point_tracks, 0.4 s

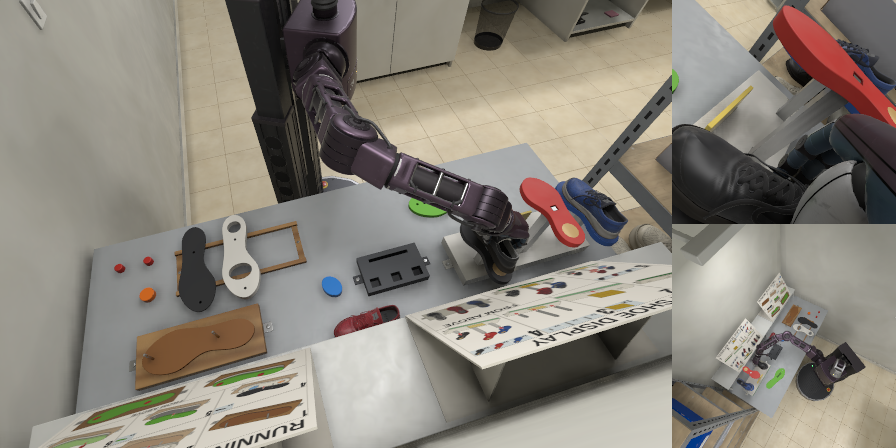R 357 30 782, 5 54 84, 96 -26 11, 28, tips 13 17 104, 18 59 105, 4 57 105, -10 56 102, -23 55 92. Base. Camera 1640, -4 -54 -84
0: (517.1, 205.1, 0.681)
1: (486.4, 239.5, 0.780)
2: (506.0, 233.8, 0.785)
3: (0.013, 0.017, 0.104)
4: (0.018, 0.059, 0.105)
5: (0.004, 0.057, 0.105)
6: (-0.010, 0.056, 0.102)
7: (-0.023, 0.055, 0.092)
base: (0.000, 0.000, 0.000)

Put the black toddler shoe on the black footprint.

0: (514.7, 208.1, 0.689)
1: (487.7, 240.9, 0.788)
2: (500.9, 236.9, 0.792)
3: (0.013, 0.026, 0.103)
4: (0.018, 0.054, 0.104)
5: (0.004, 0.054, 0.104)
6: (-0.010, 0.055, 0.102)
7: (-0.023, 0.054, 0.092)
